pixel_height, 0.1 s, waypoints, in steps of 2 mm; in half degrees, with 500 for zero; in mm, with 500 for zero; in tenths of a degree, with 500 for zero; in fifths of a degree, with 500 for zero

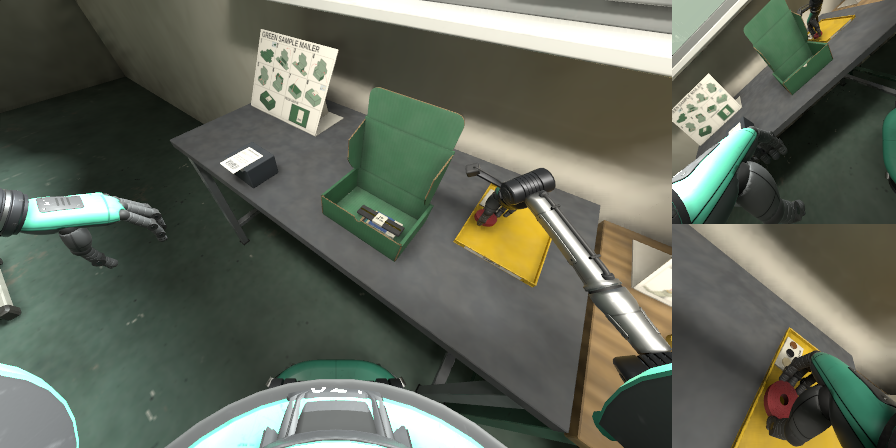R 428 499 406, 0 100 0, 67 0 74, 48, tips 15 16 124, 21 79 125, 4 80 125, -12 74 121, -27 75 109. L -364 350 210, 0 100 -1, -71 -1 -71, 66, tips 15 -6 124, 21 -88 125, 4 -88 125, -13 -89 121, -27 -91 109. Base. Head 0 47. Camera 1306, 0 80 60, 100 0 0

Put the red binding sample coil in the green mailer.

R491208428500499499486t501522496i499486498m500492499r500499500l500500500 L134246478500499499501t500500500i500500500m500500500r500500500 B500500500 E500500
